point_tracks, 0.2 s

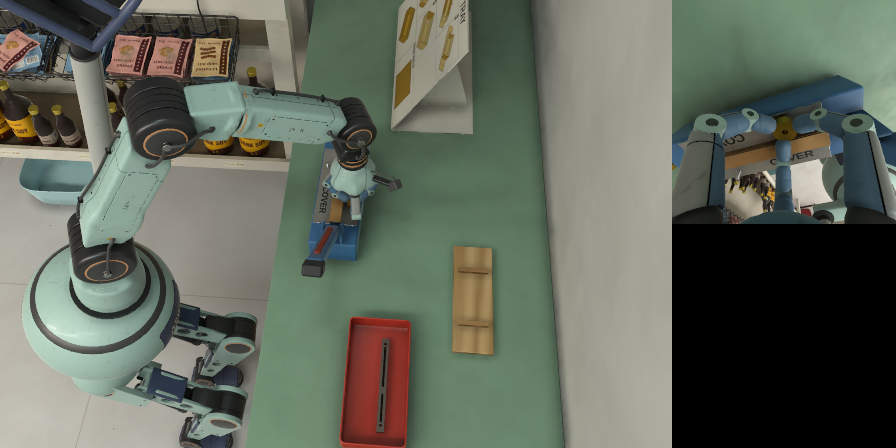R 37 -42 1514, 3 55 84, -83 49 -28, 21, tips 0 -18 131, 16 10 132, -17 9 132. Base. Camera 1334, -4 -54 -84
0: (352.1, 167.8, 1.413)
1: (360.9, 198.0, 1.519)
2: (344.8, 207.5, 1.508)
3: (0.000, -0.018, 0.131)
4: (0.016, 0.010, 0.132)
5: (-0.017, 0.009, 0.132)
base: (0.000, 0.000, 0.000)

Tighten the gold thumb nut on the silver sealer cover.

0: (351.8, 167.9, 1.413)
1: (358.5, 195.2, 1.524)
2: (347.2, 210.6, 1.504)
3: (0.000, -0.021, 0.131)
4: (0.019, 0.011, 0.132)
5: (-0.019, 0.011, 0.132)
